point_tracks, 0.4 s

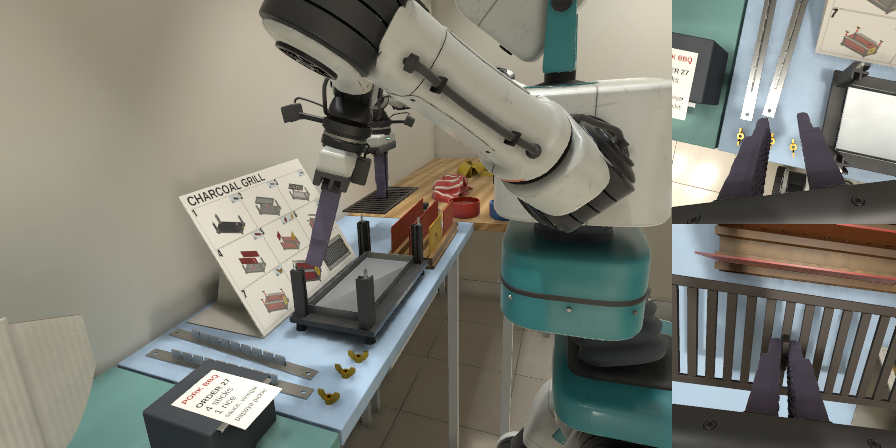R 132 -89 1276, 8 95 29, -45 29 -85, 8. L -29 44 689, -23 92 31, 12 -29 95, 30. Base. Camera 1279, -8 -96 -29
0: (379.4, 149.3, 1.241)
1: (383.4, 190.5, 1.287)
2: (379.9, 192.8, 1.264)
10: (334.1, 177.0, 0.652)
11: (318.7, 246.3, 0.713)
12: (313.6, 257.7, 0.665)
base: (0.000, 0.000, 0.000)

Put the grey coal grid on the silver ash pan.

0: (374.9, 141.7, 1.148)
1: (378.8, 186.8, 1.190)
2: (376.1, 188.6, 1.173)
10: (334.3, 177.0, 0.651)
11: (318.8, 246.3, 0.712)
12: (313.7, 257.8, 0.665)
